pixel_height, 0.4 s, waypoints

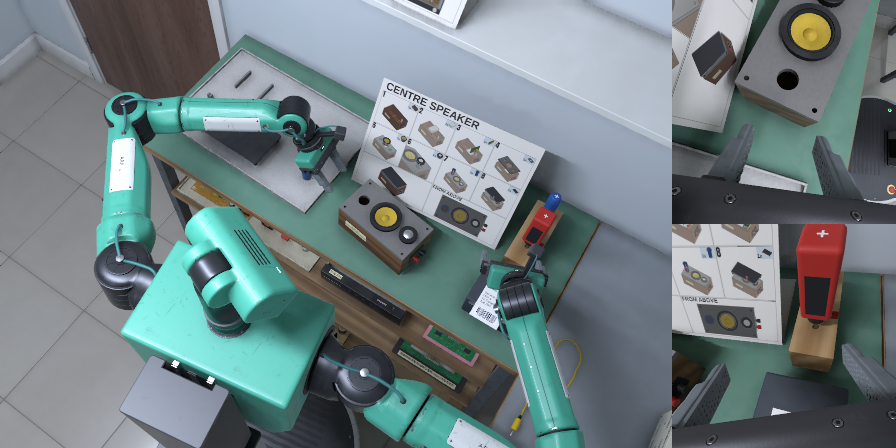R 404 1335 623, 17 65 74, 97 0 -22, 110. L 7 1365 861, 44 87 -23, -46 0 -89, 58. Base. Camera 1506, 1 88 47, 100 -1 0

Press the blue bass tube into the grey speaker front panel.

R510260171500500500500 L307159133494454479500 B500500500
